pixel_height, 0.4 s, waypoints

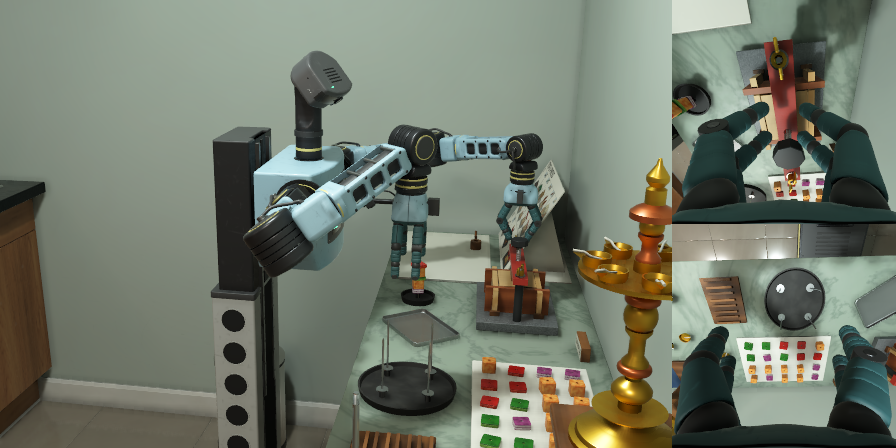R 137 481 1359, 0 100 0, 19 0 98, 112, tips 19 -66 131, 19 66 131, -19 66 131, -19 -66 131. L 460 581 1844, 0 100 1, 96 0 -29, 30, tips 18 23 131, 19 -23 131, -19 -21 131, -19 23 131. Base. Camera 776, 0 29 96, 100 0 0

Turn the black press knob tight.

R409259295500500500500r500500500 L514238192500499501499t500500500i500500500m500499500r500500500 B500500500
